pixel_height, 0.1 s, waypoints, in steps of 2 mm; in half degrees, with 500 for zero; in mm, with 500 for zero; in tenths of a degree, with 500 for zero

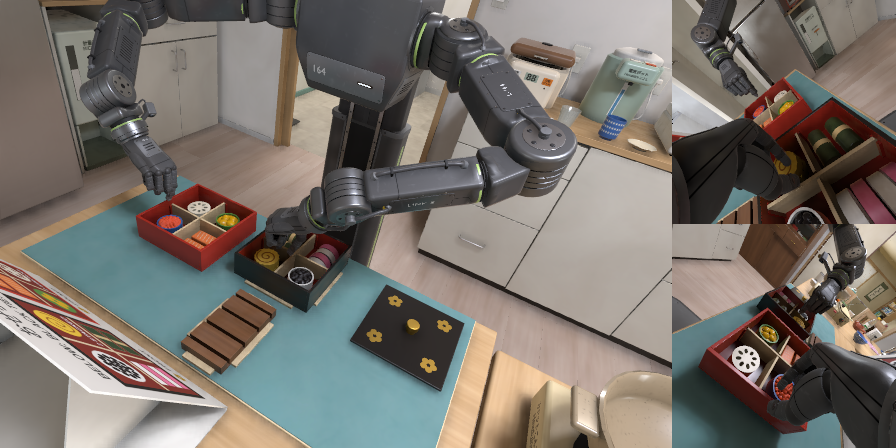R -275 472 673, 1 100 0, 88 -1 -47, 8, tips 12 25 105, 13 53 106, 5 37 63, -9 34 56, -18 32 50. L -16 482 565, -2 100 7, 91 5 -41, 5, tips 12 -27 105, 13 -52 105, 5 -38 58, -8 -34 53, -18 -33 47. Base. Camera 1281, 10 59 80, 99 -17 0

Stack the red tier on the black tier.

R162191405500500500500t500500500i500500500m500500500r500501499l500500500 L241216408492506499501t500501500i499499500m500501503r500500502l500501502 B500500500
